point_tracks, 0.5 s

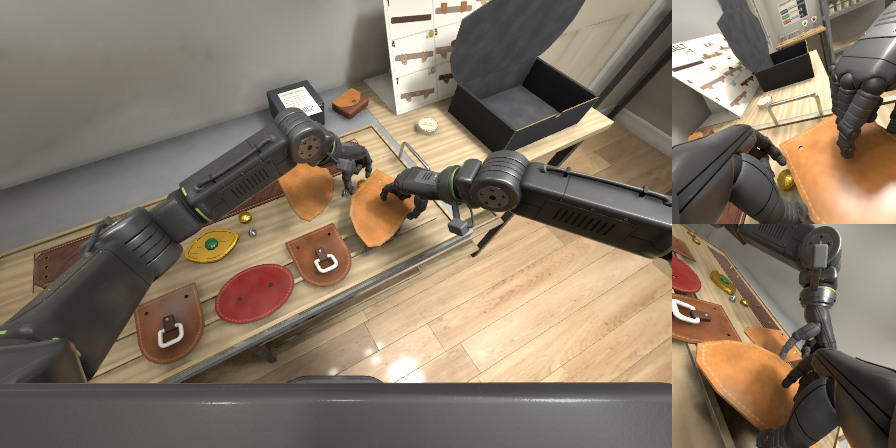R 124 -37 595, -18 42 89, -80 -59 12, 34, tips 12 7 105, 13 71 105, 5 37 62, -8 34 55, -17 32 50. L 52 -91 636, 25 65 71, -60 69 -41, 29, tips 12 -11 105, 13 -68 105, 5 -37 62, -8 -34 56, -18 -33 50. Base. Head 0 58. Camera 552, 0 -53 -85
0: (423.3, 170.3, 0.489)
1: (407.7, 212.7, 0.592)
2: (385.7, 197.2, 0.598)
3: (0.012, 0.007, 0.105)
4: (0.013, 0.071, 0.105)
5: (0.005, 0.037, 0.062)
6: (-0.008, 0.034, 0.055)
7: (-0.017, 0.032, 0.050)
10: (346.4, 132.4, 0.550)
11: (352.4, 188.2, 0.626)
12: (365.4, 173.9, 0.646)
13: (0.012, -0.011, 0.105)
14: (0.013, -0.068, 0.105)
15: (0.005, -0.037, 0.062)
16: (-0.008, -0.034, 0.056)
17: (-0.018, -0.033, 0.050)
base: (0.000, 0.000, 0.000)
head: (-0.002, 1.011)

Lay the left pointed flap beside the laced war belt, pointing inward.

0: (414.6, 161.4, 0.496)
1: (396.9, 202.8, 0.600)
2: (380.2, 194.2, 0.601)
3: (0.012, 0.026, 0.102)
5: (0.005, 0.036, 0.062)
6: (-0.009, 0.034, 0.055)
10: (332.9, 135.3, 0.545)
11: (344.1, 189.9, 0.623)
12: (353.8, 173.9, 0.645)
13: (0.020, -0.011, 0.105)
14: (0.014, -0.067, 0.105)
